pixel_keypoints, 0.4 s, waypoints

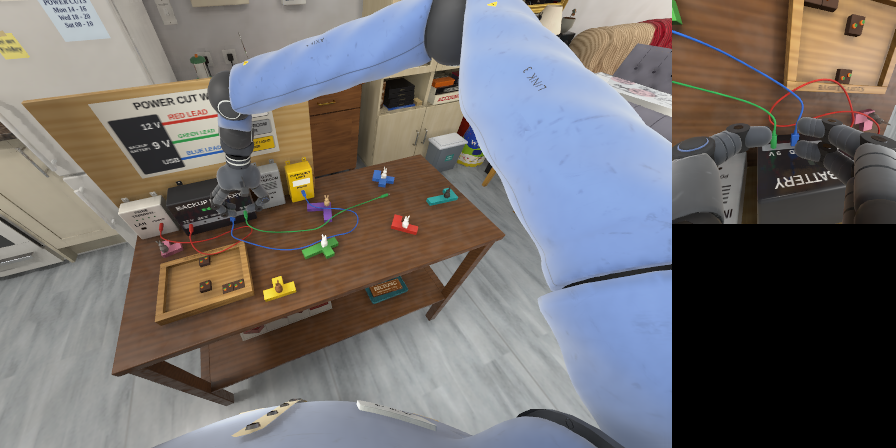R -292 -39 775, -22 68 70, -91 12 -40, 28, tips 0 -26 159, 15 24 160, -15 24 160. Base. Head 2 48. Camera 677, 0 -66 -75

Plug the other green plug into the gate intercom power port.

R420430466424471479411471483t500500500i500500500m500501500 B500500500
